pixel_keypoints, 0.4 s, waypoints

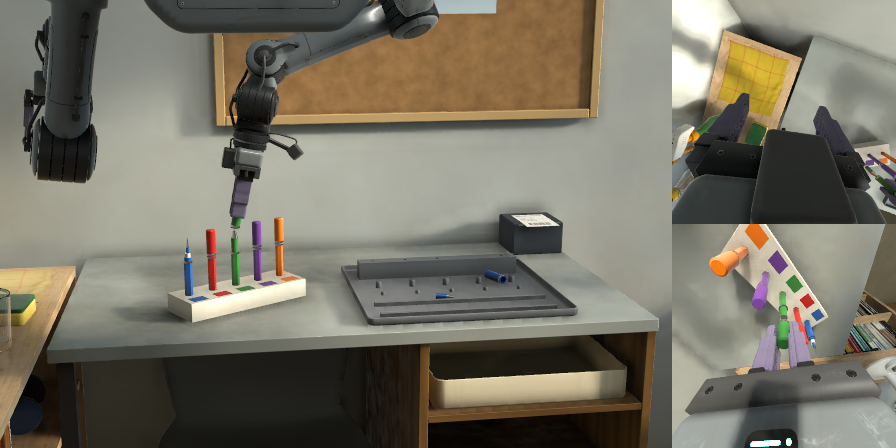R -187 -27 1840, -19 96 20, 15 23 -96, 17. L -546 -178 1877, -23 79 57, 95 5 32, 94. Base. Camera 579, 0 -97 -23

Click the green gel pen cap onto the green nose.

R414399502402489498403492507 L226283500251366500191360500 B500500500
